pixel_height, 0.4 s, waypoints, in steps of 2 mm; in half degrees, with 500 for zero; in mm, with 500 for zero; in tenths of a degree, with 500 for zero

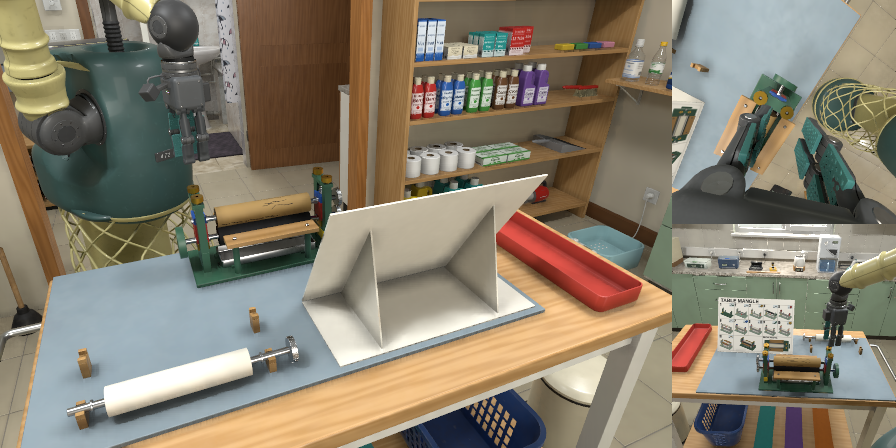R -291 302 903, -1 100 0, -60 0 80, 42. Base. Camera 1439, 0 46 89, 100 0 0

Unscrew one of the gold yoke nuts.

R192170546498545500500 B500500500
